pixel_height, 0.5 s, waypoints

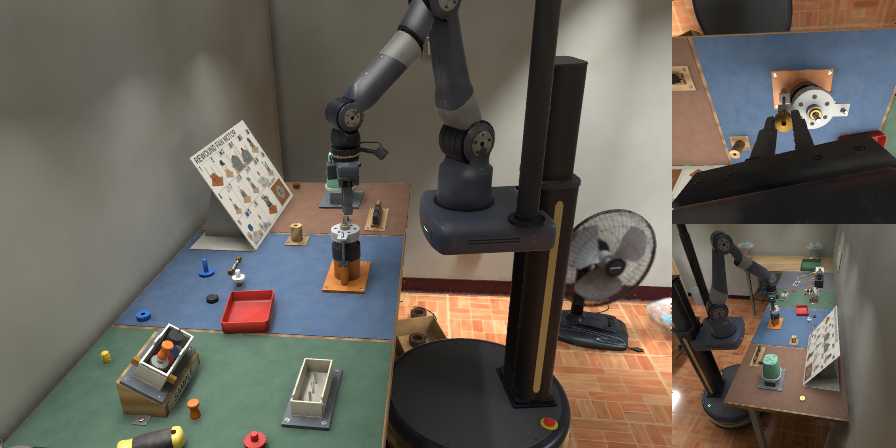R 4 500 1238, 0 100 0, 10 0 -99, 23. Base. Camera 668, -2 40 92, 100 5 0

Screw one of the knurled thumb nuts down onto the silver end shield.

R347212152500500500477 B500500500
